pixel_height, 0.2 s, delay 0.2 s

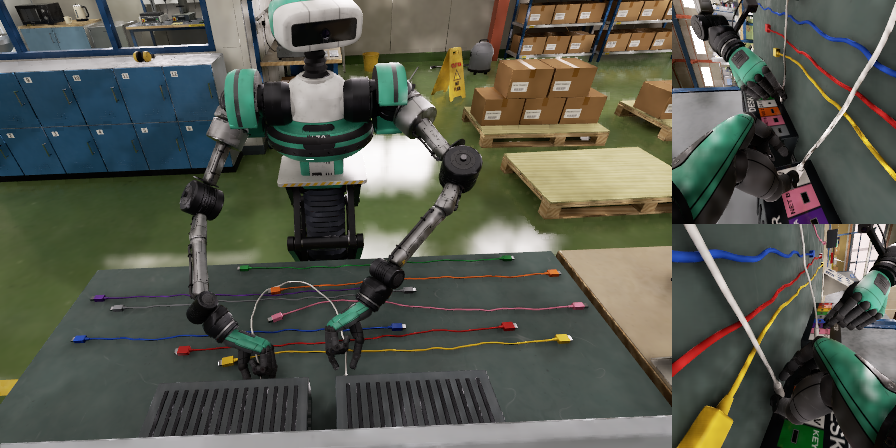R -196 783 460, 15 71 -69, 98 -1 20, 10, tips 14 29 124, 15 65 126, 6 43 74, -10 40 66, -21 39 59. L -6 731 476, 1 70 -71, 100 -1 1, 11, tips 16 -28 124, 15 -65 125, 7 -43 74, -10 -40 66, -21 -39 60. Base. Camera 795, -2 59 81, 100 3 0

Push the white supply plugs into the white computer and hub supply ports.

R261385009500501500490t501507500i501491500m500500500r500500500l501500500 L343362064500500500501t500500500i500500500m500500500r500500500l500500500 B500500500
